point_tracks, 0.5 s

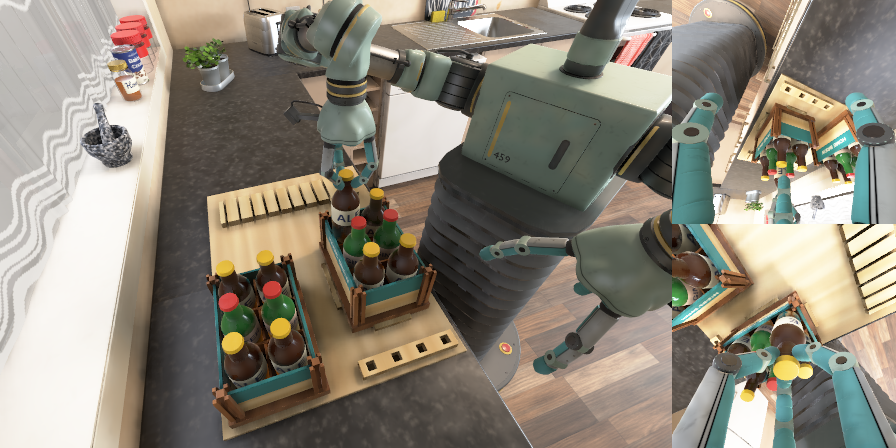R 17 -82 581, 1 73 68, 68 -51 53, 18, tips 0 -14 145, 16 10 145, -15 9 145. L 263 96 408, -22 49 84, -27 80 -53, 142, tips 0 82 147, 71 -41 147, -71 -40 147. Base. Camera 607, -2 -69 -72
0: (345.1, 115.8, 0.499)
1: (337.2, 183.1, 0.571)
2: (350.8, 174.3, 0.591)
3: (0.000, -0.014, 0.145)
4: (0.016, 0.010, 0.145)
5: (-0.015, 0.009, 0.145)
10: (634.0, 261.6, 0.307)
11: (544.3, 362.6, 0.365)
12: (534.3, 244.6, 0.451)
13: (0.000, 0.082, 0.147)
14: (0.071, -0.041, 0.147)
15: (-0.071, -0.040, 0.147)
base: (0.000, 0.000, 0.000)

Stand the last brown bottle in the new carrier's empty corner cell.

0: (345.9, 149.1, 0.542)
1: (338.6, 207.8, 0.614)
2: (351.1, 198.8, 0.634)
3: (0.000, 0.012, 0.128)
4: (-0.017, -0.009, 0.120)
5: (0.018, -0.009, 0.119)
10: (634.1, 261.6, 0.306)
11: (544.5, 362.8, 0.364)
12: (534.4, 244.7, 0.451)
15: (-0.071, -0.041, 0.147)
